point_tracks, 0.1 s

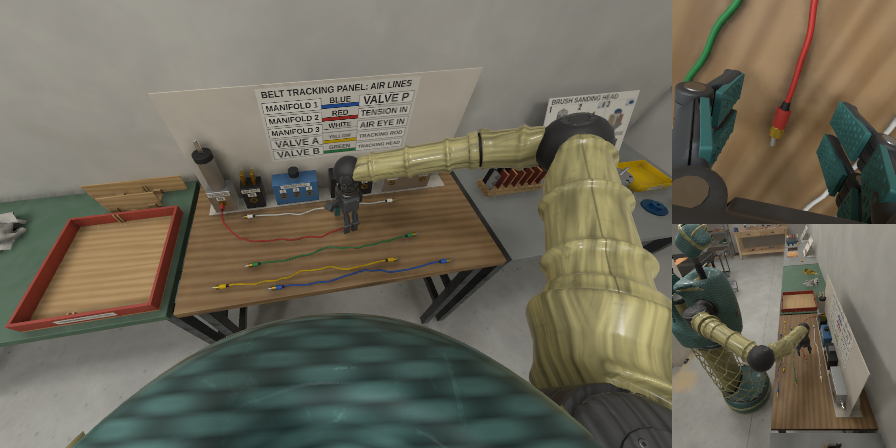R 35 -14 909, 0 59 81, -38 -75 55, 72. Base. Head -3 53. Camera 775, 0 -60 -80
0: (346.0, 196.4, 0.812)
1: (350.0, 228.8, 0.883)
2: (339.7, 209.8, 0.934)
base: (0.000, 0.000, 0.000)
head: (-0.049, 0.924)

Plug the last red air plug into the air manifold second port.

0: (346.2, 197.3, 0.817)
1: (350.0, 229.6, 0.888)
2: (340.0, 210.6, 0.939)
